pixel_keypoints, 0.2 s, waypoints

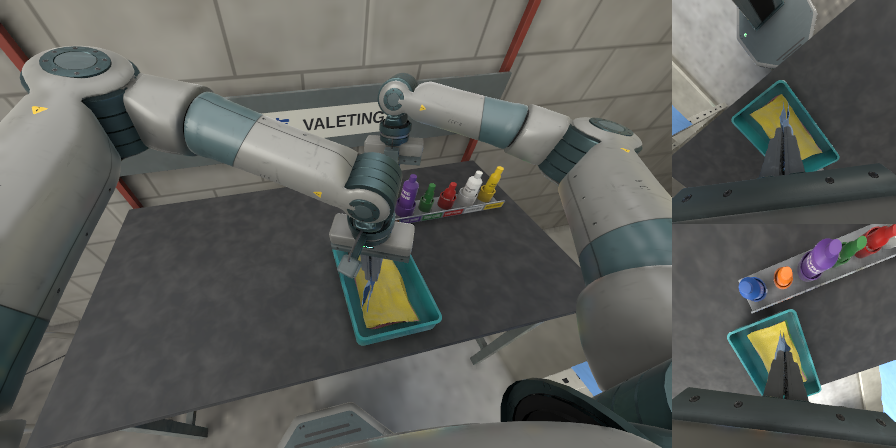R 140 -62 688, 5 78 62, 96 15 -26, 3. L 75 103 539, 12 57 81, -96 -15 25, 3. Base. Head -12 48. Camera 685, 0 -67 -75

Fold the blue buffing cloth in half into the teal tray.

R555400509549462509560461510 L564532499554574499568574501 B500500500
